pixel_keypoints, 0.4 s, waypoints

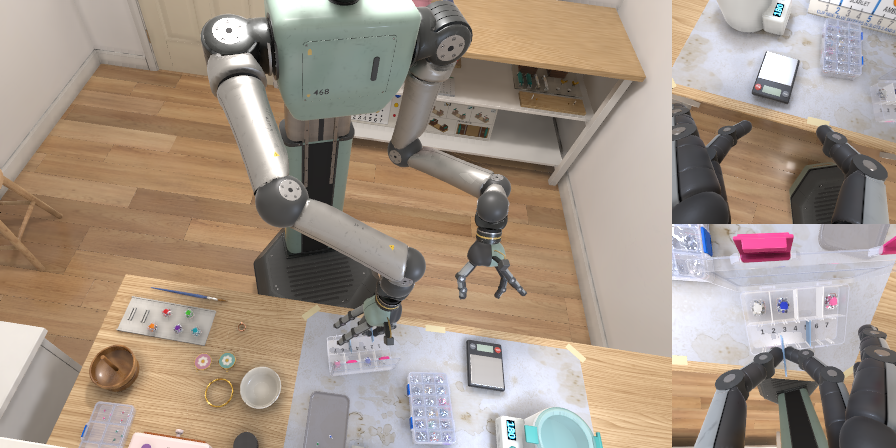R 93 276 1124, -17 67 73, -98 -1 -22, 0, tips 0 -9 144, 23 87 141, 0 7 147, -23 89 140. L 377 179 1142, -2 95 31, -100 1 -9, 75, tips 0 48 145, 23 -102 130, 0 -45 146, -23 -102 130. Base. Camera 1159, 7 -57 -82

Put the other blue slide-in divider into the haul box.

R550630520542666518535666518t500503498i500500500m500494497r500500500 L649537500626602500658600500t500499500i500498499m500500500r500498499 B500500500
